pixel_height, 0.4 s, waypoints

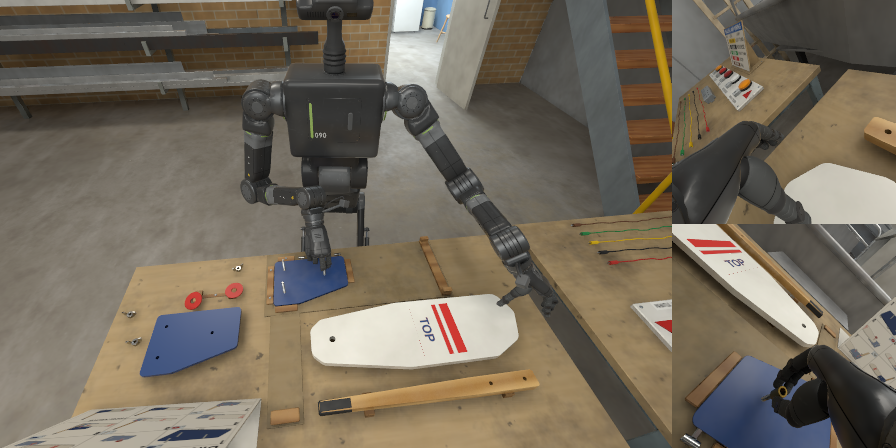R -40 786 619, 0 100 0, 21 0 -98, 8, tips 15 35 124, 24 58 125, 7 57 125, -10 43 56, -22 42 51. L 519 751 436, -4 99 -14, -97 0 24, 96, tips 15 12 123, 21 -106 124, 4 -106 125, -13 -107 122, -28 -104 102. Base. Camera 863, 0 70 71, 100 0 0

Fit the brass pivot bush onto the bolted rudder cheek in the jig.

R323264067500500500492t501510497i499494498m500496498r500500500l500500500 L523306112500500500500t500500500i500500500m500500500r500500500 B500500500
